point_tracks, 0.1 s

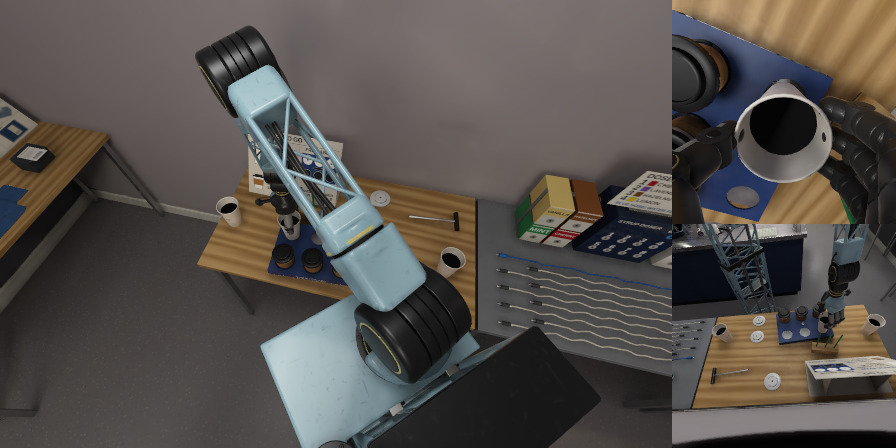R -184 -19 1227, 0 54 84, -17 -83 53, 75, tips 0 -51 176, 30 39 177, 0 48 178, -30 40 177. Base. Camera 1176, 0 -54 -84
0: (284.2, 199.8, 1.125)
1: (289.4, 228.2, 1.202)
2: (287.2, 208.3, 1.252)
3: (0.000, -0.051, 0.176)
4: (0.030, 0.039, 0.177)
5: (0.000, 0.048, 0.178)
6: (-0.030, 0.040, 0.177)
base: (0.000, 0.000, 0.000)

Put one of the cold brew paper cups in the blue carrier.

0: (284.8, 202.7, 1.140)
1: (289.7, 228.9, 1.221)
2: (288.0, 212.2, 1.263)
3: (0.000, -0.047, 0.175)
5: (0.000, 0.041, 0.177)
